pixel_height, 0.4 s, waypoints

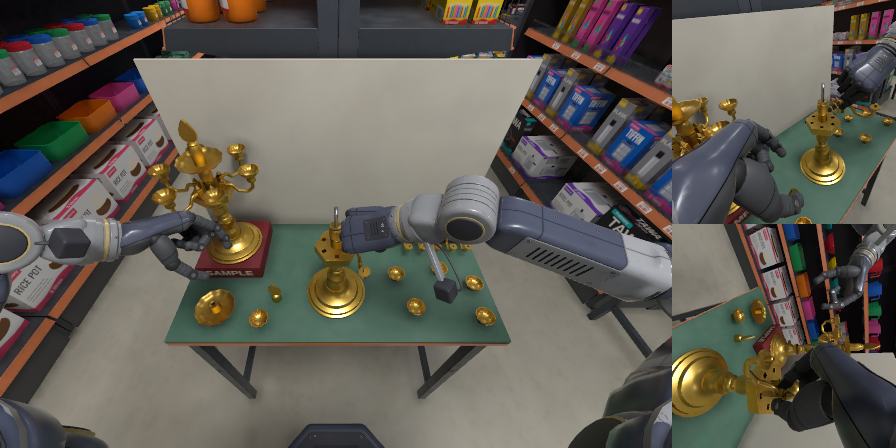R 42 417 333, -7 83 56, -99 0 -13, 0, tips 15 37 124, 17 58 126, 7 45 63, -10 43 56, -22 42 51. L -212 382 274, 52 85 -6, -40 18 -90, 32, tips 15 -14 124, 15 -79 125, 6 -43 74, -10 -40 66, -21 -39 59. Base. Head 0 47. Camera 674, 0 73 68, 100 0 0

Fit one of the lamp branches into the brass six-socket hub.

R335244250498507500501t504530486i505470485m500500500r500500500l500500500 L213257292500500500501t500500500i500500500m500500500l500500499
